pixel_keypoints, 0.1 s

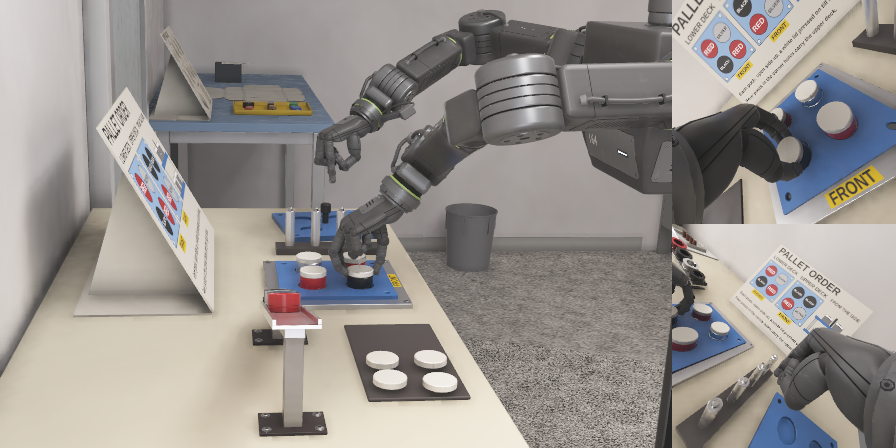R -5 -81 1626, -15 99 1, -88 -13 -45, 0, tips 17 37 67, 14 40 105, 5 37 62, -8 34 56, -19 32 50. L 35 66 1415, -4 96 26, 99 1 12, 34, tips 12 -14 105, 20 -61 105, 5 -62 105, -8 -36 47, -18 -35 43. Camera 476, 3 -96 -26

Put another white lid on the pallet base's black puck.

R507327500t500500500i500500500m500500500r500500500l500500501 L526449500542564500503564500t500502500i500498500m500498500r500501500l500500500
